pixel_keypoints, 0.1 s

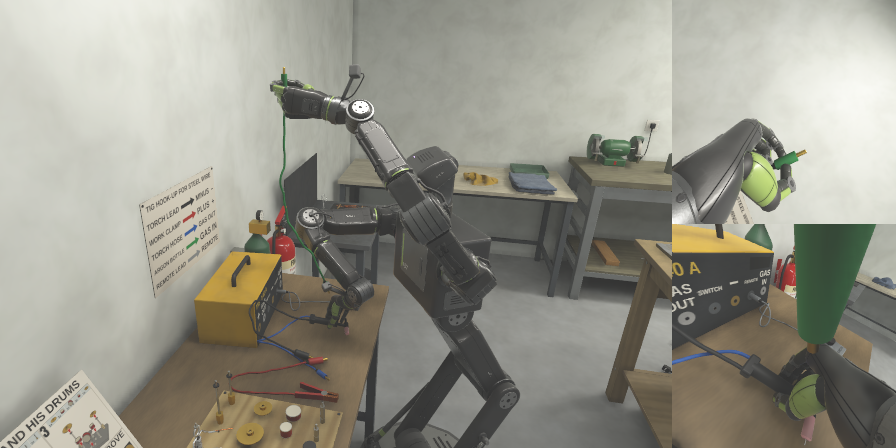R -22 332 1538, -37 88 31, -12 -38 92, 13, tips 14 32 124, 20 61 125, 4 60 125, -12 61 120, -27 59 109. L -136 -350 1128, -57 -56 60, 81 -22 55, 2, tips 18 -33 107, 19 -55 108, 7 -45 62, -10 -43 56, -22 -42 51. Base. Camera 947, 1 -92 -38

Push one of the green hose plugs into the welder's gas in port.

R506601500493647504492642496t504530487i500482493m500494497r501495498l500500500 L470317500447288498442288502t503479484i506525480m500500501r500500500l501501500 B500500500
